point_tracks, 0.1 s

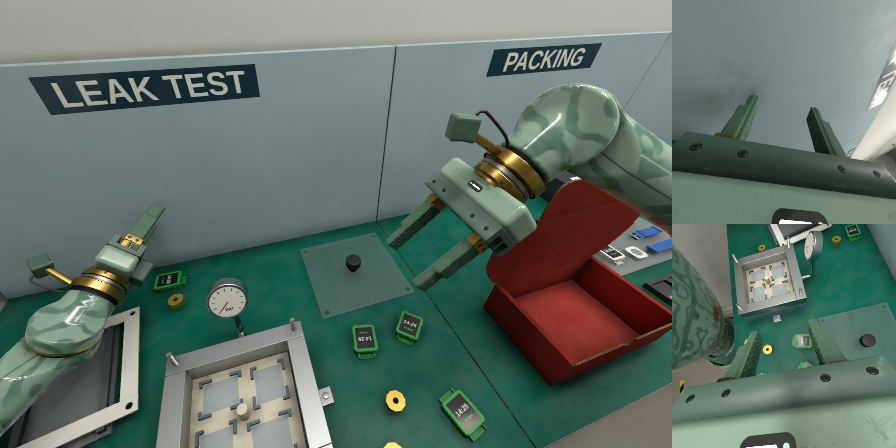R 91 42 346, -69 67 28, -29 -61 74, 60. L -336 -7 520, 15 -76 64, 61 -44 -66, 63. Base. Camera 474, 0 -78 -63
0: (492.3, 187.5, 0.313)
1: (427.0, 282.3, 0.317)
2: (394.8, 236.4, 0.376)
10: (107.7, 276.8, 0.444)
11: (155.2, 208.6, 0.493)
12: (146.7, 228.8, 0.548)
base: (0.000, 0.000, 0.000)

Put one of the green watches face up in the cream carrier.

0: (492.3, 187.5, 0.313)
1: (427.0, 282.2, 0.317)
2: (394.8, 236.4, 0.376)
10: (120.7, 278.1, 0.451)
11: (160.0, 210.6, 0.510)
12: (151.0, 235.4, 0.559)
